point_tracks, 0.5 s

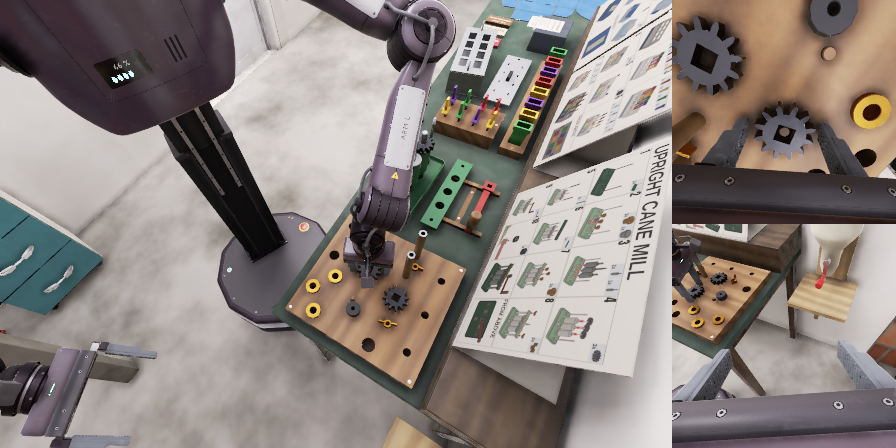R -321 275 516, 87 29 41, -5 86 -50, 110. L 83 112 803, 10 50 86, -98 -10 17, 72. Base. Camera 766, -9 -51 -86
0: (42.4, 388.2, 0.467)
1: (148.8, 351.0, 0.549)
2: (119.3, 443.0, 0.484)
10: (368.0, 246.6, 0.699)
11: (350.1, 265.4, 0.810)
12: (387.1, 270.1, 0.795)
base: (0.000, 0.000, 0.000)

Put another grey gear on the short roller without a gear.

0: (42.4, 388.0, 0.467)
1: (148.8, 350.9, 0.549)
2: (119.2, 442.8, 0.484)
10: (367.8, 246.6, 0.700)
11: (354.9, 266.1, 0.809)
12: (381.8, 269.6, 0.797)
